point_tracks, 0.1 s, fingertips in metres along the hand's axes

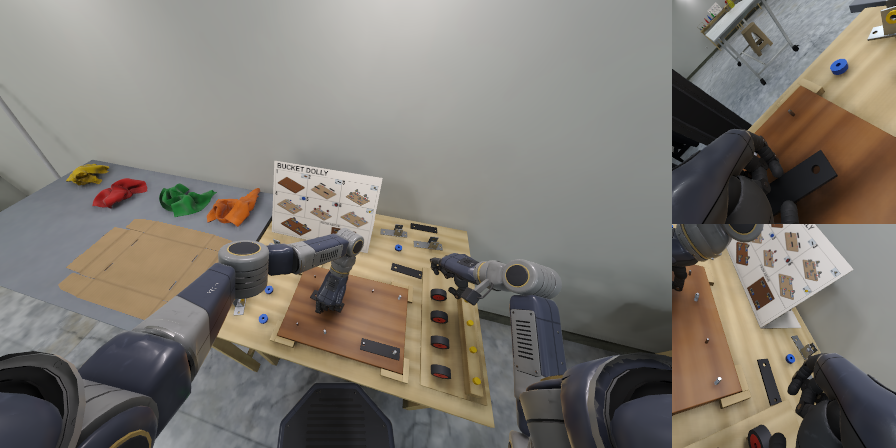R 308 169 646, -1 66 75, -42 -68 60, 27, tips 16 18 107, 16 76 107, 6 44 74, -10 40 66, -22 39 59. L -28 258 743, 0 66 75, 47 -67 58, 16, tips 17 -25 107, 17 -67 108, 6 -44 68, -10 -41 60, -21 -40 55. Base. Head 0 49. Camera 758, 0 -66 -75
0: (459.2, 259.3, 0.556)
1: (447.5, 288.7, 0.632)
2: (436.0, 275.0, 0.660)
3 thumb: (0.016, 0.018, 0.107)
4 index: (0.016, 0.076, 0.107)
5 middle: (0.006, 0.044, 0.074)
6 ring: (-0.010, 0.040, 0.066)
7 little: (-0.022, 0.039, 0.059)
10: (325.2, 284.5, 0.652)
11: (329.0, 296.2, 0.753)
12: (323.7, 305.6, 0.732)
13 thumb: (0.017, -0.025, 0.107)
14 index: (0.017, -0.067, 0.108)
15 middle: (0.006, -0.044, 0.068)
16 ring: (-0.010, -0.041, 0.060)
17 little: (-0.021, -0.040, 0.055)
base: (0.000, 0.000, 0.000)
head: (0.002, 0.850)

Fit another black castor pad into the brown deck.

0: (459.3, 259.4, 0.556)
1: (447.6, 288.8, 0.632)
2: (436.0, 275.0, 0.660)
7 little: (-0.021, 0.039, 0.059)
10: (327.8, 282.4, 0.644)
11: (330.0, 296.3, 0.741)
12: (327.5, 302.1, 0.728)
13 thumb: (0.018, -0.034, 0.104)
14 index: (0.019, -0.057, 0.104)
15 middle: (0.006, -0.044, 0.066)
16 ring: (-0.010, -0.042, 0.058)
17 little: (-0.021, -0.041, 0.053)
head: (0.000, 0.849)
